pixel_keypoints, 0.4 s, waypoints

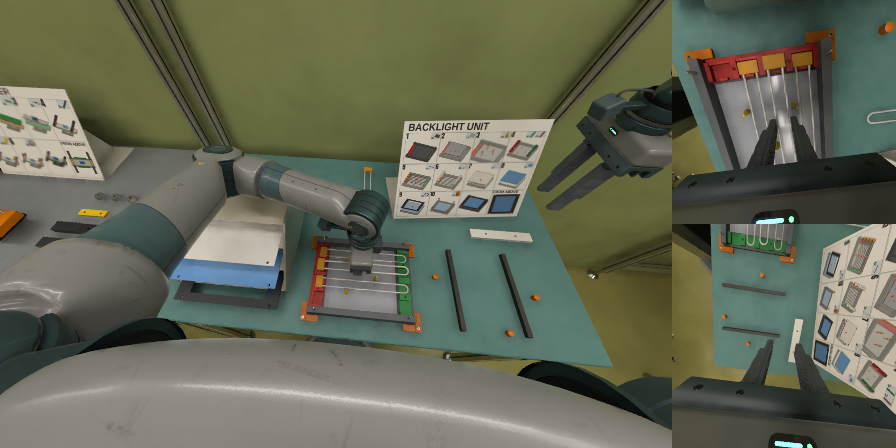R 457 -61 475, 0 54 84, 10 -84 54, 40. L 62 119 633, 2 53 85, 9 -84 53, 26. Base. Head 6 57. Camera 636, 0 -54 -84

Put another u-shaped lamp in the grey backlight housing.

L524537519521555512520573520 B500500500 E499499
